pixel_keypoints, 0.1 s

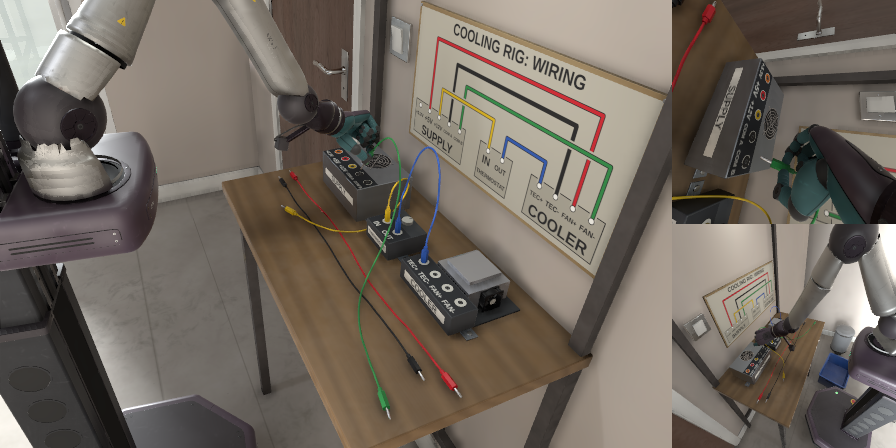R 82 -143 1090, 69 66 30, 17 -56 81, 1, tips 17 35 105, 19 56 107, 6 45 62, -10 43 55, -22 41 51. Base. Camera 660, 0 -81 -58

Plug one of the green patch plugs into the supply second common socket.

R494357514538408503539403498t502517491i503484490m500500500r500500500l500500500 B500500500
